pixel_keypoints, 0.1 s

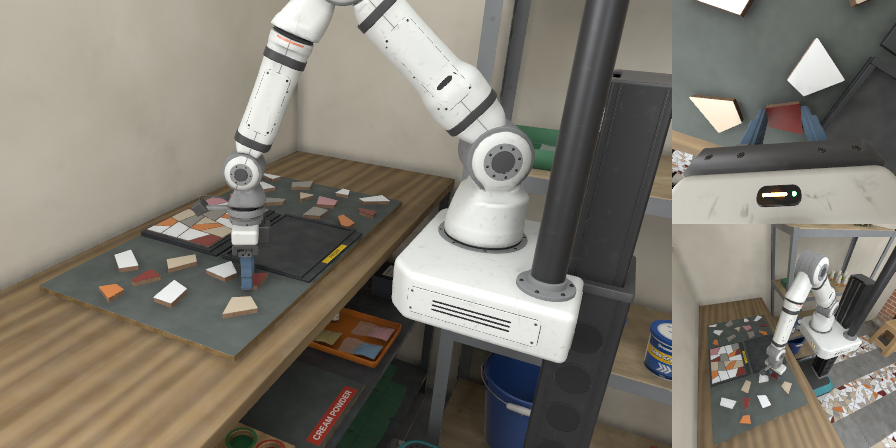R -174 103 1098, -3 91 40, -8 -40 91, 48. Base. Camera 573, 4 -91 -40

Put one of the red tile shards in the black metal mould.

R410487498412581500413559495 B500500500
